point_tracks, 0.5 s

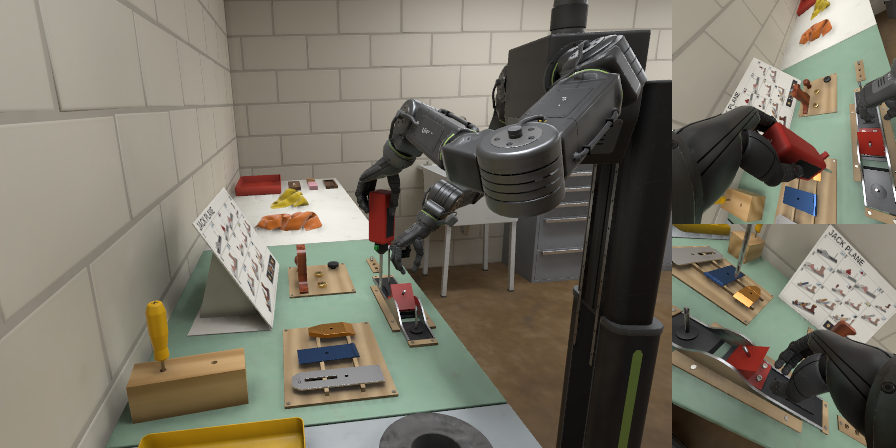R 183 113 1118, 4 98 17, -100 5 -5, 15, tips 12 26 104, 20 54 105, 6 53 105, -8 34 55, -18 33 50. L 94 -32 921, 4 96 27, 73 16 -66, 36, tips 13 -15 104, 18 -63 105, 4 -63 105, -10 -59 102, -24 -58 92. Base. Camera 1357, -3 -96 -27
0: (407.1, 221.0, 1.098)
1: (414.5, 267.6, 1.119)
2: (400.6, 268.3, 1.117)
3: (0.012, 0.026, 0.104)
4: (0.020, 0.054, 0.105)
5: (0.006, 0.053, 0.105)
6: (-0.008, 0.034, 0.055)
7: (-0.018, 0.033, 0.050)
10: (379.9, 149.1, 0.889)
11: (391.4, 209.3, 0.903)
12: (370.0, 205.7, 0.940)
13: (0.013, -0.015, 0.104)
14: (0.018, -0.063, 0.105)
15: (0.004, -0.063, 0.105)
16: (-0.010, -0.059, 0.102)
17: (-0.024, -0.058, 0.092)
base: (0.000, 0.000, 0.000)

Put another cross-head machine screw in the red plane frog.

0: (410.7, 202.5, 1.195)
1: (422.9, 245.7, 1.200)
2: (411.5, 247.7, 1.188)
7: (-0.017, 0.033, 0.050)
10: (390.2, 148.5, 0.992)
11: (397.5, 202.1, 1.011)
12: (383.2, 199.9, 1.038)
13: (0.016, -0.057, 0.085)
14: (0.017, -0.038, 0.097)
15: (0.004, -0.048, 0.100)
16: (-0.010, -0.053, 0.101)
17: (-0.023, -0.058, 0.091)
